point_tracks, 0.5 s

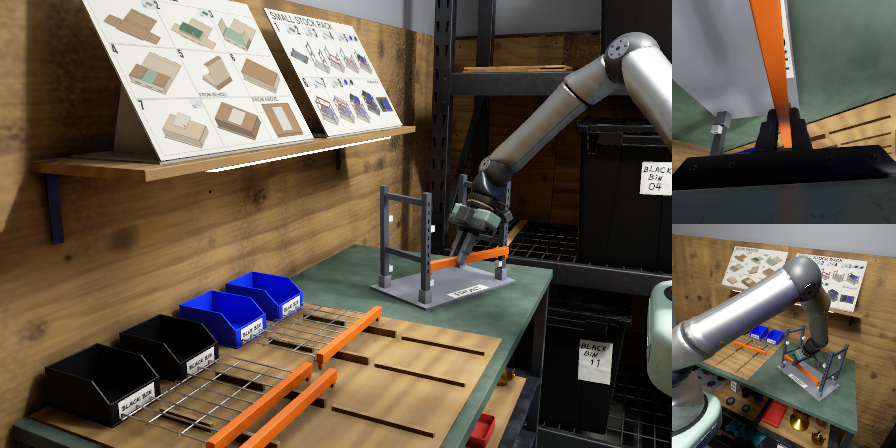R 280 78 1359, -42 91 -7, 54 18 -82, 13. Base. Camera 1319, 0 -97 -22
0: (477.1, 209.9, 1.367)
1: (451.2, 255.3, 1.373)
2: (461.4, 258.6, 1.345)
base: (0.000, 0.000, 0.000)

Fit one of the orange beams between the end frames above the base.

0: (473.1, 211.6, 1.379)
1: (450.6, 257.8, 1.375)
2: (457.2, 259.7, 1.359)
